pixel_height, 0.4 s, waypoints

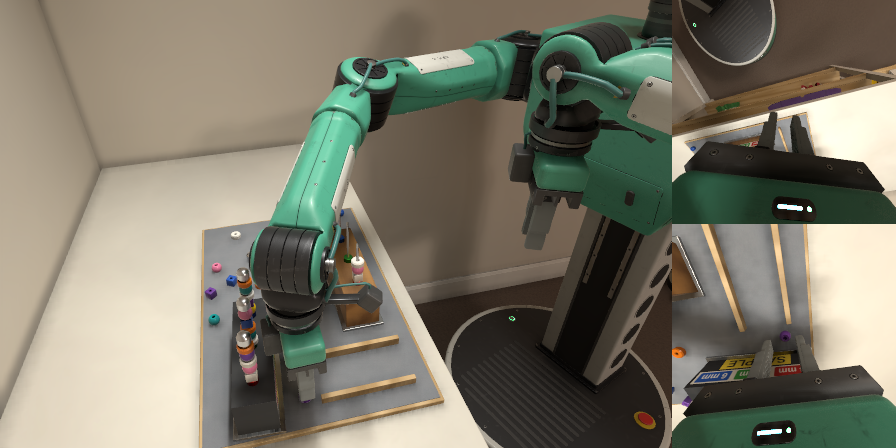R -60 532 395, 0 100 0, 24 0 -97, 34. L 239 347 468, -1 100 0, -22 0 -98, 20. Camera 587, -2 57 82, 100 3 0

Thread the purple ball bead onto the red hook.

R303393023499500501500 L532231240500500500500
